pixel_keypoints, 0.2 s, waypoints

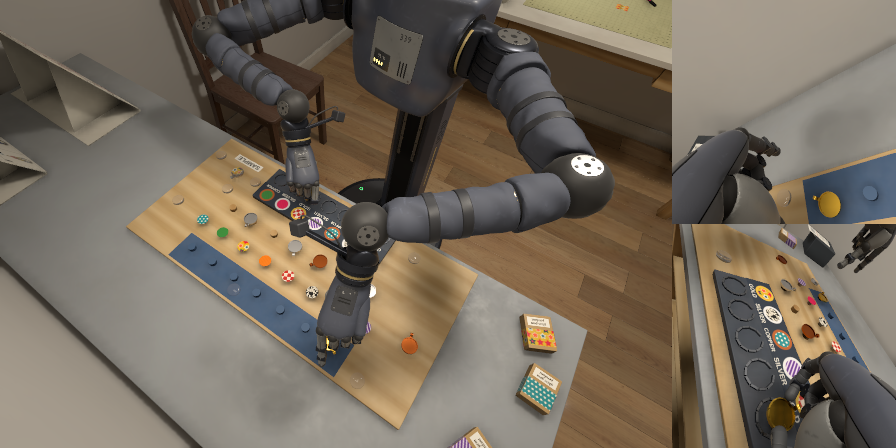R -64 -75 913, -1 54 84, 19 82 -53, 17, tips 17 24 107, 17 67 108, 6 45 63, -10 42 56, -22 42 51. L -5 188 637, -1 54 84, 32 -80 51, 72, tips 15 12 123, 16 -106 124, 6 -44 74, -10 -40 66, -21 -39 59. Base. Camera 1582, 1 -54 -84

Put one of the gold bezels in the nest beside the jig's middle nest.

R471410509474453504476462512t500504498i501494498m500500501r500500500l500500500 L496621500504622498489691502t500500500i500500500m500500501r499500501l500500500 B500500500
